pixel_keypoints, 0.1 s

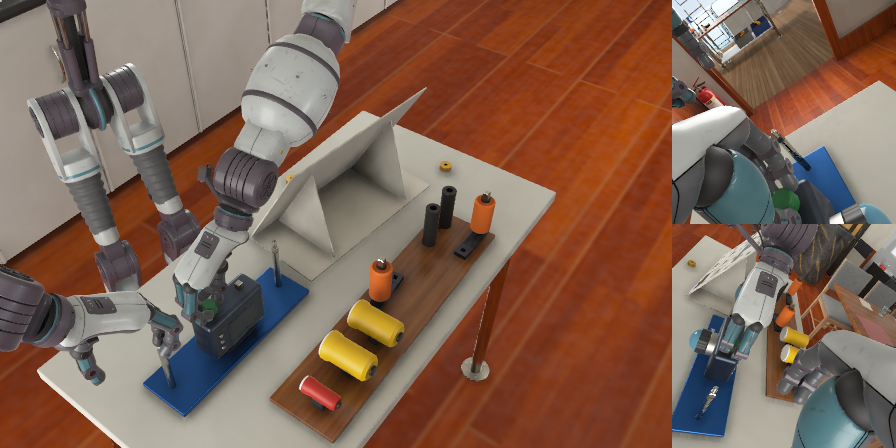R -301 195 973, 1 71 70, 84 -39 39, 77, tips 22 9 153, 34 107 155, 9 106 155. L -227 141 1187, 1 72 70, 56 -58 59, 17, tips 22 -38 153, 34 -75 154, 9 -76 153. Base. Camera 1080, 0 -71 -70

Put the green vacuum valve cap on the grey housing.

R275621498261723497327675499t500500500i500500500m500501500 L363550500378614496368624505t502480494i499508498m499506498 B500500500
